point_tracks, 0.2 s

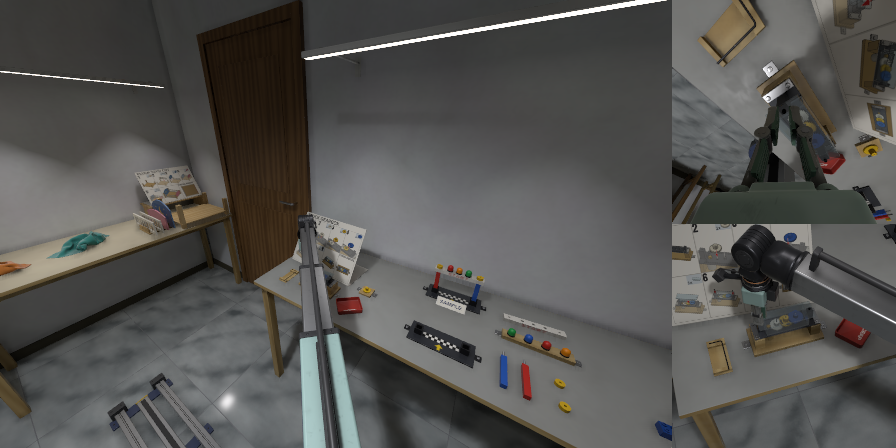R -140 200 1181, 0 92 40, 92 -16 37, 13. Camera 771, 0 -92 -40
0: (305.9, 241.7, 1.133)
1: (303.9, 263.6, 1.175)
2: (310.2, 262.2, 1.187)

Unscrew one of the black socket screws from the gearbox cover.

0: (306.0, 243.0, 1.135)
1: (303.9, 264.8, 1.177)
2: (310.2, 263.3, 1.189)
